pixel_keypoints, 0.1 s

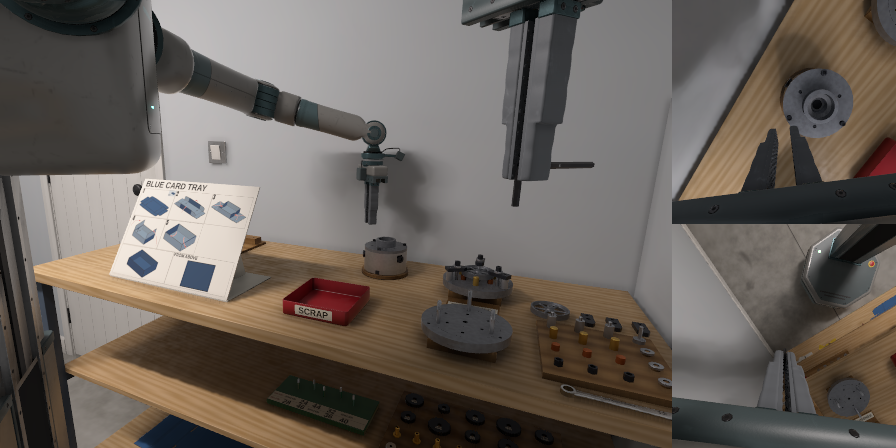R 155 -48 315, -1 98 21, -42 -20 89, 4. L 106 -13 1186, -2 98 21, 29 20 -94, 18. Base. Camera 390, 1 -98 -21

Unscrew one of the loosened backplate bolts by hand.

R706170498699412505677410493 L535447504536507505531503505 B500500500
